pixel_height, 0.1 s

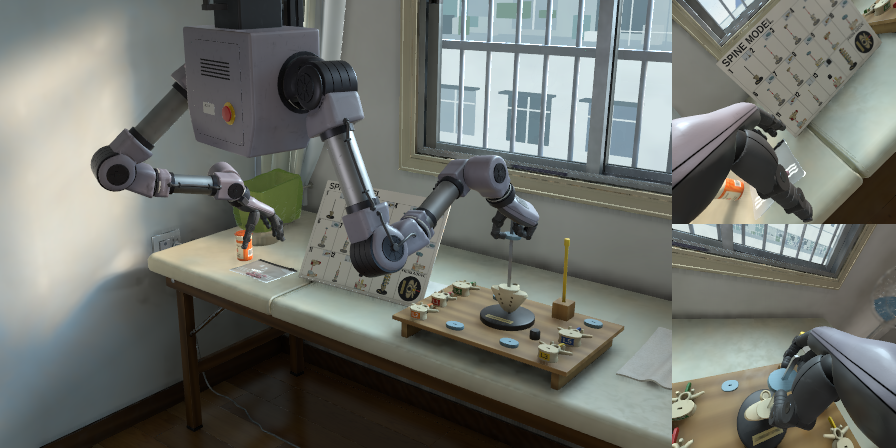R 402 606 1777, -9 94 32, 98 3 18, 17, tips 16 23 108, 23 67 110, 5 44 67, -12 42 59, -27 39 54. L -214 721 2129, 0 100 0, -79 0 -61, 96, tips 15 12 123, 26 -105 124, 5 -106 125, -16 -106 122, -40 -102 103. Base. Camera 866, 0 30 95, 100 1 0

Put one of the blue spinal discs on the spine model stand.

R510253224500500500497t501501499i500497499m500500500r500500500l500500500 L262240145 B500500500
